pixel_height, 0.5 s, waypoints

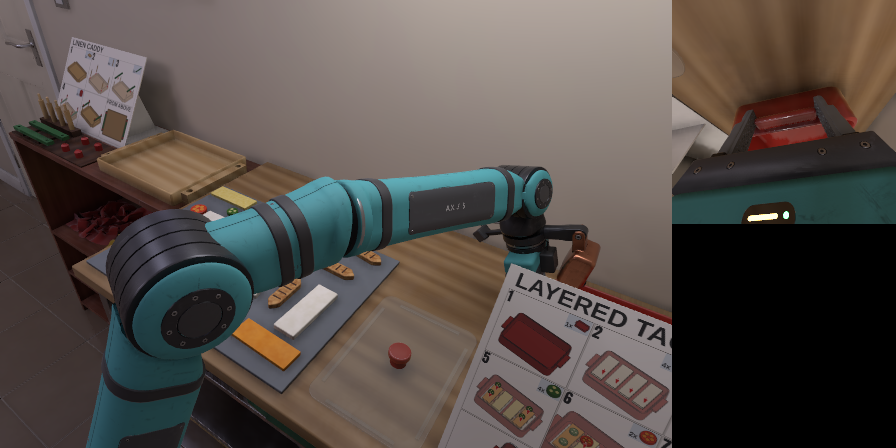R 382 566 579, 31 93 -21, 57 0 82, 80. Camera 620, 2 57 82, 100 -3 0

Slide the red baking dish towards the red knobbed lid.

R436251055500498500490
